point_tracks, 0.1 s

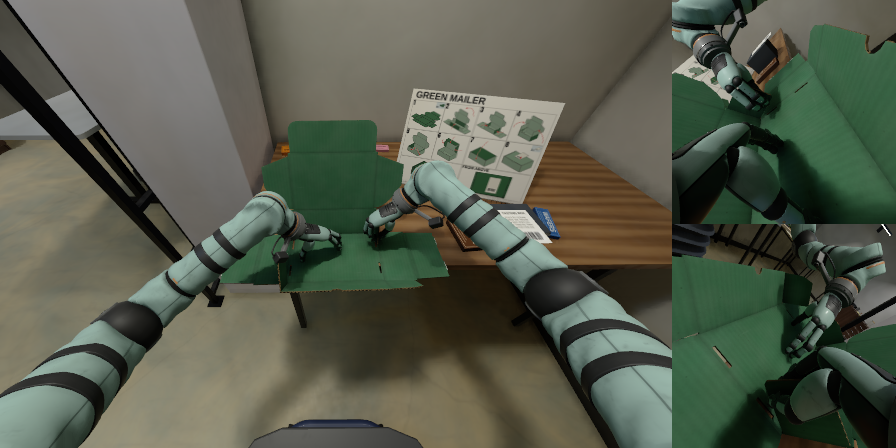R 109 37 601, 0 65 76, -100 7 -6, 0, tips 15 35 103, 17 44 104, 5 43 103. L -39 76 591, 3 67 74, -93 30 -23, 81, tips 13 11 102, 17 -89 104, 3 -90 105. Base. Head 0 34. Camera 1279, 0 -68 -73
0: (383.1, 204.9, 0.509)
1: (379.3, 236.3, 0.601)
2: (372.0, 236.9, 0.600)
3: (0.015, 0.035, 0.103)
4: (0.017, 0.044, 0.104)
5: (0.005, 0.043, 0.103)
10: (316.0, 221.4, 0.502)
11: (301.7, 258.3, 0.580)
12: (337.6, 245.9, 0.603)
13: (0.013, 0.011, 0.102)
14: (0.017, -0.089, 0.104)
15: (0.003, -0.090, 0.105)
base: (0.000, 0.000, 0.000)
head: (-0.002, 0.595)

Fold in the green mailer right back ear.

0: (377.8, 211.9, 0.510)
1: (374.4, 239.3, 0.608)
2: (367.3, 240.6, 0.605)
3: (0.020, 0.067, 0.081)
4: (0.015, 0.019, 0.088)
5: (0.005, 0.034, 0.098)
10: (316.5, 223.9, 0.510)
11: (303.2, 259.8, 0.587)
12: (335.9, 248.7, 0.610)
13: (0.013, 0.006, 0.103)
14: (0.018, -0.090, 0.104)
15: (0.004, -0.084, 0.107)
